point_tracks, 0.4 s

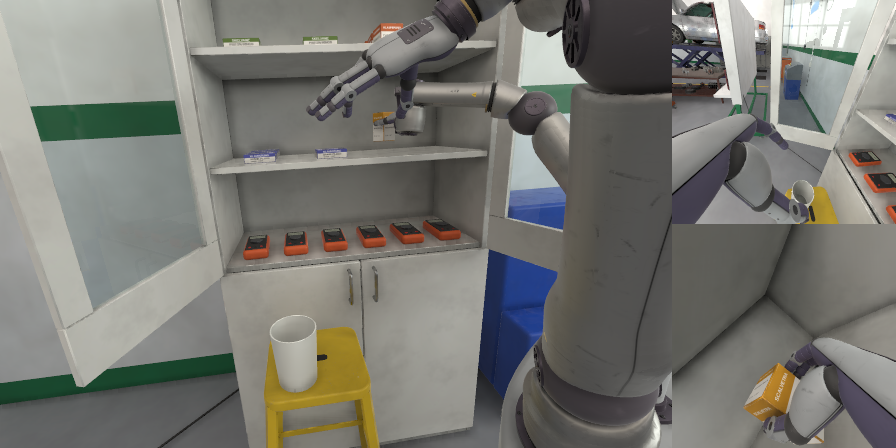R 172 -352 1088, -58 -13 81, 81 -21 54, 49, tips 17 15 137, 25 81 138, 6 82 138, -15 81 134. L 67 -186 517, -15 59 79, 94 -15 29, 106, tips 17 -4 137, 27 -98 138, 6 -165 115, -22 -160 106. Camera 1264, -5 -96 -28
0: (411.0, 117.2, 0.991)
1: (377.1, 122.4, 1.069)
2: (391.6, 121.6, 1.107)
3: (0.017, 0.015, 0.137)
4: (0.025, 0.081, 0.138)
5: (0.006, 0.082, 0.138)
6: (-0.015, 0.081, 0.134)
10: (397.7, 32.9, 0.422)
11: (408.4, 109.3, 0.535)
12: (339.5, 112.5, 0.499)
13: (0.017, -0.004, 0.137)
14: (0.027, -0.098, 0.138)
15: (0.006, -0.165, 0.115)
16: (-0.022, -0.160, 0.106)

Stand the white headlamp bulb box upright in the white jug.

0: (412.1, 115.9, 0.906)
1: (375.4, 121.7, 0.982)
2: (387.2, 121.2, 1.015)
3: (0.017, 0.029, 0.135)
4: (0.024, 0.073, 0.137)
5: (0.005, 0.078, 0.137)
6: (-0.015, 0.079, 0.133)
10: (348.8, 57.5, 0.440)
11: (372.0, 131.5, 0.544)
12: (301.8, 136.1, 0.507)
13: (0.017, -0.005, 0.137)
15: (0.005, -0.170, 0.111)
